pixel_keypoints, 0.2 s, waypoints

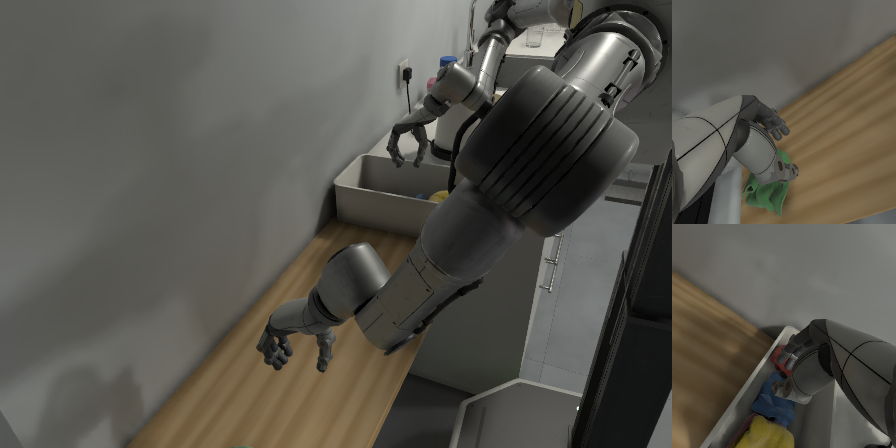R 188 -163 1359, 5 91 42, -93 -11 34, 28, tips 15 29 134, 25 73 136, 6 72 135, -11 73 131. L -53 217 845, 6 84 54, 92 15 -35, 49, tips 13 -18 134, 25 -83 136, 7 -84 136, -11 -84 131. Camera 818, -6 -84 -54

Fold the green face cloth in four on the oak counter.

R565341486574413479554410480t500500500i500500500r500500500 L459614500487706499447689501t500500500i500500500m500500500r500500500
